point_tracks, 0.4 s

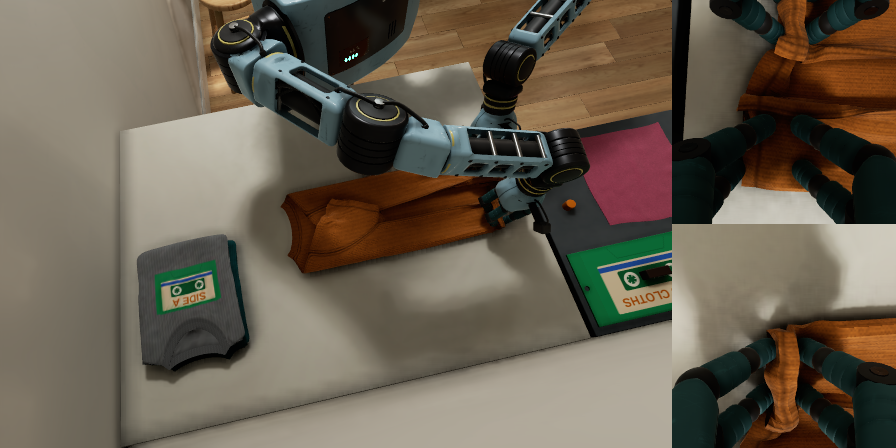R 345 -24 784, -3 37 93, -98 18 -11, 9, tips 18 -11 132, 19 14 131, -19 14 131, -19 -14 132. L 328 -130 815, 7 72 69, -98 19 -10, 9, tips 18 12 131, 19 -13 131, -19 -37 131, -19 14 131. Base. Camera 754, -4 -35 -93
0: (526.2, 185.5, 0.672)
1: (503.5, 210.5, 0.785)
2: (490.7, 213.0, 0.782)
3: (0.018, -0.011, 0.132)
4: (0.019, 0.014, 0.131)
5: (-0.019, 0.014, 0.131)
6: (-0.019, -0.014, 0.132)
10: (495.5, 114.0, 0.733)
11: (477.1, 165.4, 0.814)
12: (489.5, 163.1, 0.817)
13: (0.018, 0.012, 0.131)
14: (0.019, -0.013, 0.131)
15: (-0.019, -0.037, 0.131)
16: (-0.019, 0.014, 0.131)
base: (0.000, 0.000, 0.000)

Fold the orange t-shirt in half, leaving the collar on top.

0: (523.3, 187.1, 0.674)
1: (500.4, 211.7, 0.787)
2: (489.0, 214.0, 0.784)
3: (0.018, -0.009, 0.131)
4: (0.019, 0.013, 0.132)
5: (-0.019, 0.008, 0.131)
6: (-0.019, -0.004, 0.131)
10: (492.6, 115.8, 0.736)
11: (475.9, 166.6, 0.817)
12: (484.3, 165.1, 0.819)
13: (0.018, 0.006, 0.131)
14: (0.019, -0.007, 0.131)
15: (-0.019, -0.038, 0.131)
16: (-0.019, 0.005, 0.130)
